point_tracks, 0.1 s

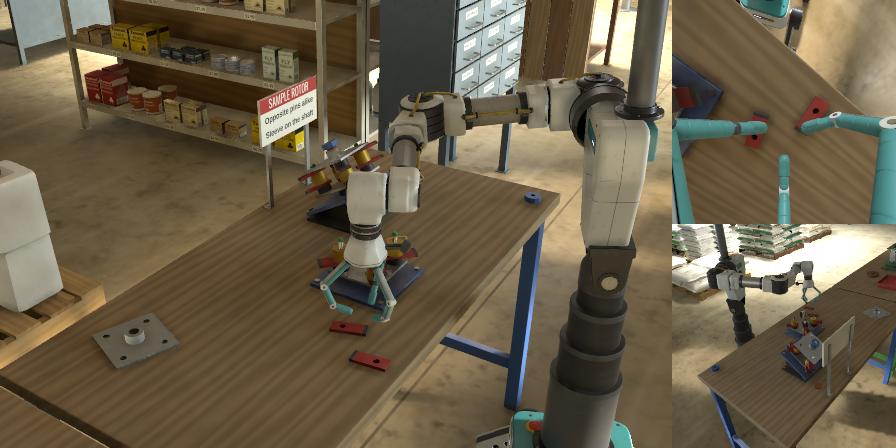R 60 196 1569, 1 88 48, -42 44 -79, 51, tips 0 -31 171, 27 17 171, -27 16 171. Base. Camera 988, -1 -88 -48
0: (364.5, 268.8, 1.511)
1: (370.8, 309.1, 1.597)
2: (357.3, 327.5, 1.541)
3: (0.000, -0.031, 0.171)
4: (0.027, 0.017, 0.171)
5: (-0.027, 0.016, 0.171)
base: (0.000, 0.000, 0.000)

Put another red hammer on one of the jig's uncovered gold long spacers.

0: (365.4, 299.0, 1.483)
1: (371.7, 338.8, 1.568)
2: (357.3, 358.3, 1.512)
4: (0.028, 0.017, 0.171)
5: (-0.028, 0.016, 0.171)
